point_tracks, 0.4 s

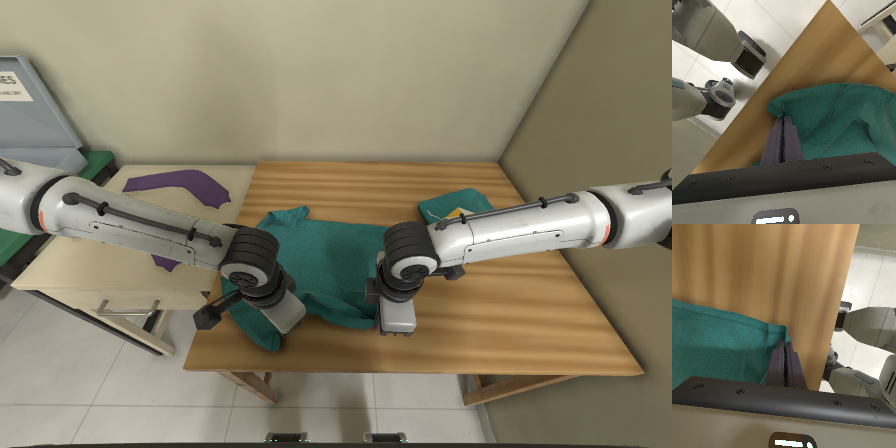R 94 204 522, 0 66 76, -4 75 -66, 3. L -109 212 516, 0 66 75, -75 -50 43, 3. Base. Head 0 49. Camera 542, 0 -66 -75
0: (390.0, 295.9, 0.431)
1: (379.9, 315.5, 0.529)
2: (380.7, 326.6, 0.514)
10: (270.9, 301.4, 0.426)
11: (278.3, 322.1, 0.521)
12: (285.7, 329.8, 0.511)
base: (0.000, 0.000, 0.000)
head: (0.001, 0.851)

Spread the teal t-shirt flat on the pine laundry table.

0: (391.2, 295.0, 0.426)
1: (380.9, 315.1, 0.524)
2: (381.8, 327.0, 0.508)
10: (268.6, 300.0, 0.419)
11: (276.8, 321.3, 0.515)
12: (283.8, 329.0, 0.505)
